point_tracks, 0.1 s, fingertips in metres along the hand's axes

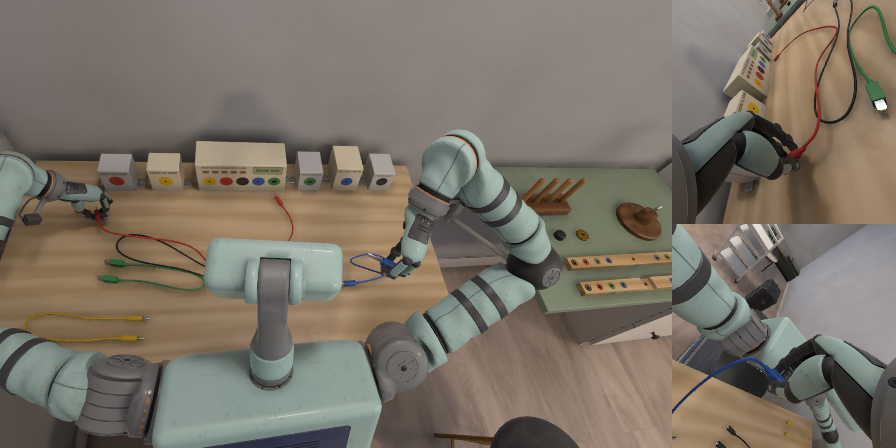R 94 68 646, -42 47 78, -18 79 -58, 9, tips 13 28 104, 18 50 105, 4 50 105. L -560 -23 888, -19 55 81, -82 37 -44, 6, tips 12 -28 105, 21 -45 104, 3 -48 105. Base. Camera 1653, 19 -55 -81
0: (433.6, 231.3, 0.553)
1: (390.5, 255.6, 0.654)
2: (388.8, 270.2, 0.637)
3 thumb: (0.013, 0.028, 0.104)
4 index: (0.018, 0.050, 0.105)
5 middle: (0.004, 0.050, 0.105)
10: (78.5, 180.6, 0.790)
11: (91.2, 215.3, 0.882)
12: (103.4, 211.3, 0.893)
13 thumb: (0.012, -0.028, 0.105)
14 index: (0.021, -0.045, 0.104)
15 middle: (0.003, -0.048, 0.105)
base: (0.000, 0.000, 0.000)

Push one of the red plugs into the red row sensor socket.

0: (433.9, 231.5, 0.553)
1: (390.5, 258.0, 0.652)
2: (389.3, 268.0, 0.640)
3 thumb: (0.015, 0.050, 0.095)
4 index: (0.017, 0.037, 0.099)
5 middle: (0.004, 0.041, 0.101)
10: (75.9, 170.2, 0.764)
11: (90.6, 206.3, 0.857)
12: (100.4, 203.9, 0.865)
13 thumb: (0.015, -0.052, 0.094)
14 index: (0.016, -0.034, 0.099)
15 middle: (0.003, -0.041, 0.101)
